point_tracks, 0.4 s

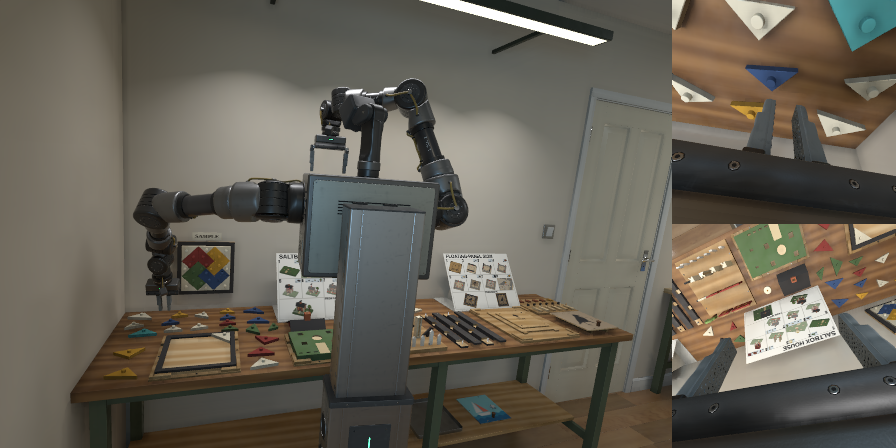R -30 -203 1283, -8 99 14, -98 -5 -18, 110. L -669 325 1350, -14 90 41, -97 -3 -25, 19. Base. Camera 1434, 8 -99 -14
0: (329.4, 135.3, 1.266)
1: (344.1, 169.6, 1.295)
2: (309.6, 166.9, 1.271)
10: (161.8, 280.5, 1.300)
11: (158.4, 306.2, 1.345)
12: (169.5, 305.8, 1.355)
base: (0.000, 0.000, 0.000)

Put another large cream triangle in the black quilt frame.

0: (329.4, 135.4, 1.266)
1: (344.2, 169.7, 1.295)
2: (309.7, 167.0, 1.271)
10: (144.5, 279.9, 1.333)
11: (137.5, 303.7, 1.375)
12: (148.7, 302.2, 1.398)
